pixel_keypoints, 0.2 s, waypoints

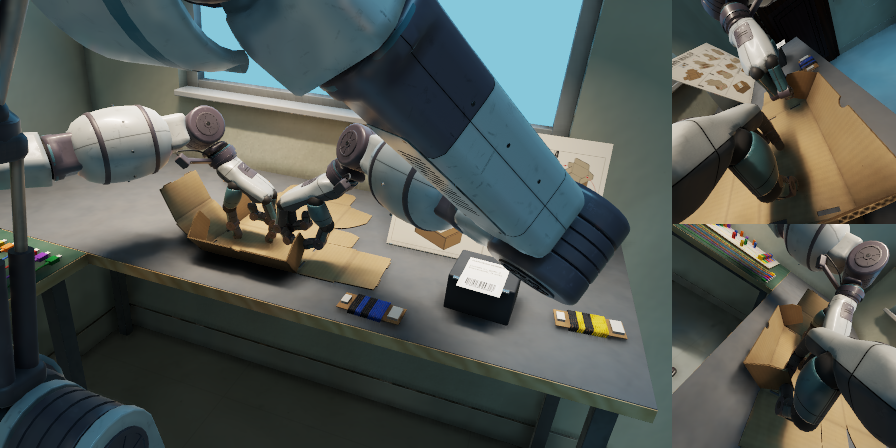R -71 47 1088, -5 90 44, -91 -23 35, 0, tips 23 42 133, 29 64 134, 8 56 78. L -184 21 1183, -5 89 45, -98 -13 15, 32, tips 22 -22 153, 21 -95 154, 8 -54 86. Base. Camera 575, 5 -89 -44

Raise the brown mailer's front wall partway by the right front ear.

R466452502473535499456529505t501487501i497519500m500498510 L413451506408523504424527506t500492500i501507500m500500494 B500500500
